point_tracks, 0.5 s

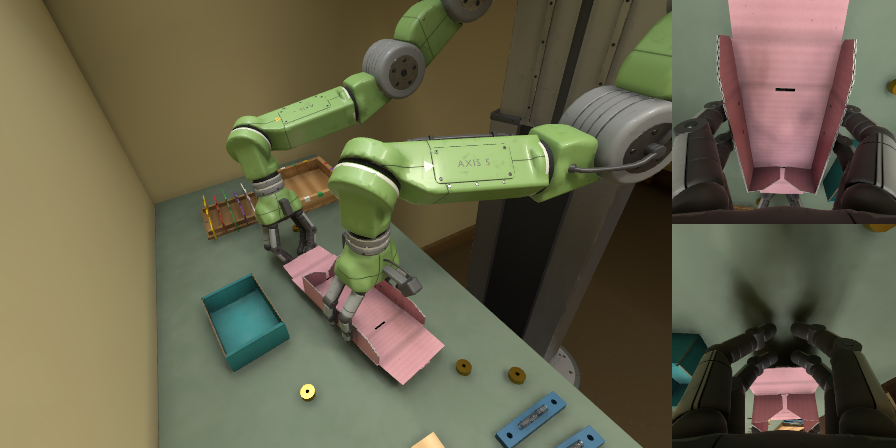R -84 66 722, 31 88 35, 78 -45 44, 14, tips 18 -15 146, 18 15 147, -18 15 147, -18 -16 147. L 52 136 550, 6 75 65, -78 44 -44, 98, tips 18 57 148, 18 -57 148, -18 -56 148, -18 57 148. Base. Camera 491, -13 -80 -59
0: (275.8, 203.4, 0.680)
1: (289.7, 257.2, 0.714)
2: (302.8, 249.5, 0.729)
3: (0.018, -0.015, 0.146)
4: (0.018, 0.015, 0.147)
5: (-0.018, 0.015, 0.147)
6: (-0.018, -0.016, 0.147)
10: (366.5, 255.0, 0.472)
11: (338.6, 325.8, 0.524)
12: (391.3, 286.2, 0.577)
13: (0.018, 0.057, 0.148)
14: (0.018, -0.057, 0.148)
15: (-0.018, -0.056, 0.148)
16: (-0.018, 0.057, 0.148)
base: (0.000, 0.000, 0.000)

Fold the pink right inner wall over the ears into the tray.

0: (275.4, 197.0, 0.665)
1: (289.6, 252.3, 0.700)
2: (303.1, 244.5, 0.715)
4: (0.018, 0.016, 0.147)
5: (-0.018, 0.016, 0.146)
10: (367.0, 261.0, 0.480)
11: (342.8, 327.4, 0.535)
12: (388.2, 293.0, 0.581)
13: (0.018, 0.047, 0.149)
14: (0.018, -0.039, 0.149)
15: (-0.018, -0.036, 0.149)
16: (-0.018, 0.036, 0.149)
